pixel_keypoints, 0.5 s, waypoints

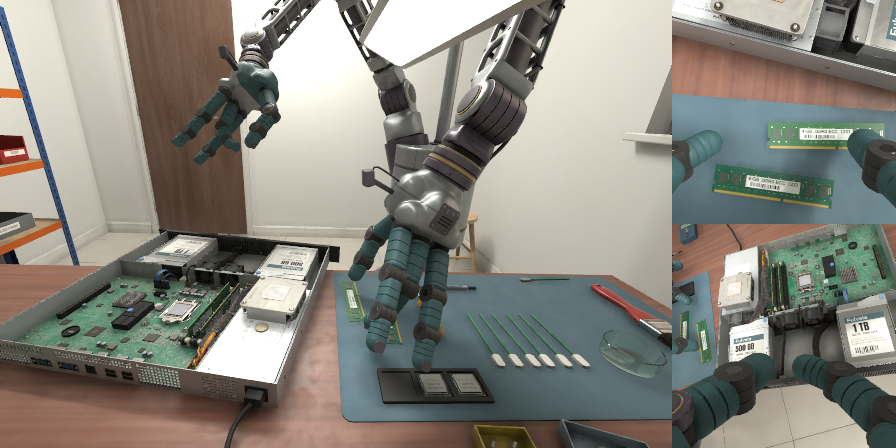R -223 -201 721, 2 90 -44, -95 15 27, 15, tips 0 -23 232, 37 160 210, 0 20 234, -37 160 210. L 55 119 542, -51 82 24, -12 -35 93, 118, tips 0 75 232, 37 -164 206, 0 -71 234, -37 -164 207. Camera 358, 4 -93 -36

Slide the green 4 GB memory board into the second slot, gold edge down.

R412320501412372502402376499t500500500i500506495m500500500r500506495 L556516581516563573529624581t500500500i500500500m500500500r500500500
